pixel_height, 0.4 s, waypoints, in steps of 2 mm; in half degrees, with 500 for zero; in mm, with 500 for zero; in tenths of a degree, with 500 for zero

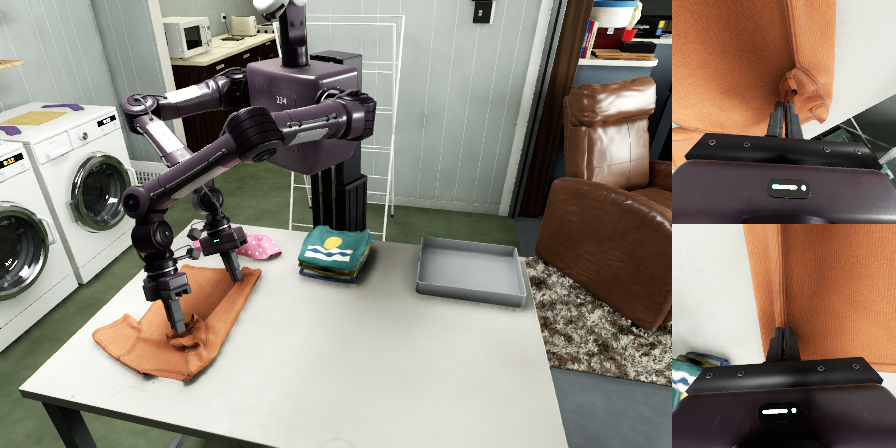R -270 684 905, 29 90 -33, -91 37 20, 2. L -358 676 708, 20 90 -38, 76 -39 -52, 4. Base. Camera 1513, -1 51 86, 100 1 0

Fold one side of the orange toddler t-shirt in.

R235275413500500500501 L176328416500503498501 B500500500
